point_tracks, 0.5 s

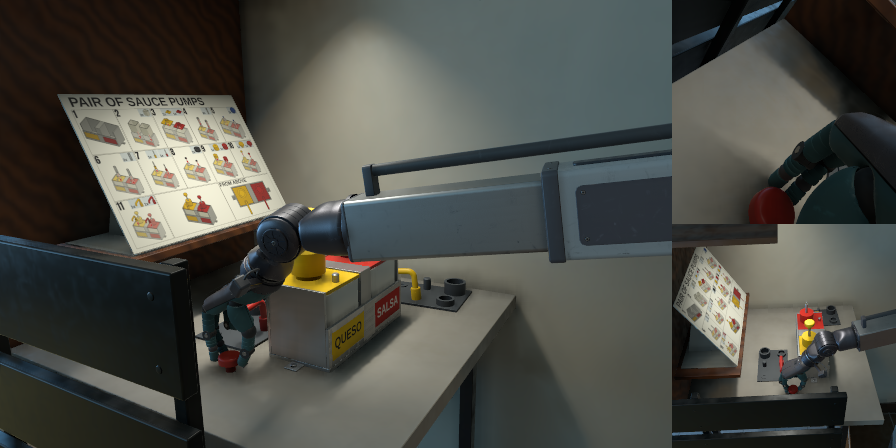R -162 199 795, 3 97 22, -85 -10 51, 31, tips 15 23 122, 24 71 123, 6 67 123, -9 32 78, -18 32 70. Base. Camera 388, -3 -98 -22
0: (223.1, 278.5, 0.768)
1: (241.7, 356.8, 0.782)
2: (216.5, 349.3, 0.808)
3: (0.015, 0.023, 0.122)
4: (0.024, 0.071, 0.123)
5: (0.006, 0.067, 0.123)
6: (-0.009, 0.032, 0.078)
7: (-0.018, 0.032, 0.070)
base: (0.000, 0.000, 0.000)

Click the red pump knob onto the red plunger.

0: (222.9, 278.4, 0.768)
1: (237.1, 355.4, 0.786)
2: (220.6, 350.5, 0.803)
3: (0.016, 0.035, 0.119)
4: (0.023, 0.064, 0.122)
5: (0.006, 0.061, 0.121)
6: (-0.009, 0.031, 0.075)
7: (-0.018, 0.032, 0.068)
